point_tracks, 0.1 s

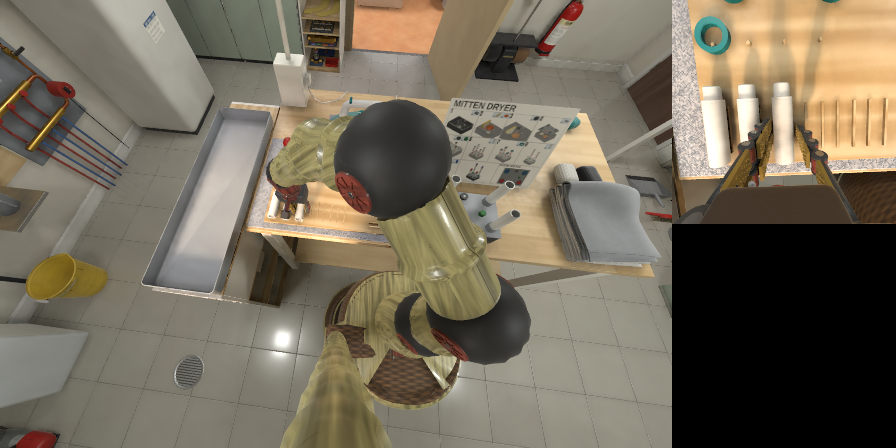R -135 -58 849, 1 27 96, 99 12 -5, 38. Base. Camera 796, 0 -38 -92
0: (293.2, 195.2, 0.734)
1: (291.8, 206.7, 0.850)
2: (307.0, 208.5, 0.848)
base: (0.000, 0.000, 0.000)

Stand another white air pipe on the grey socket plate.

0: (293.3, 195.1, 0.734)
1: (296.8, 207.3, 0.849)
2: (302.1, 207.9, 0.848)
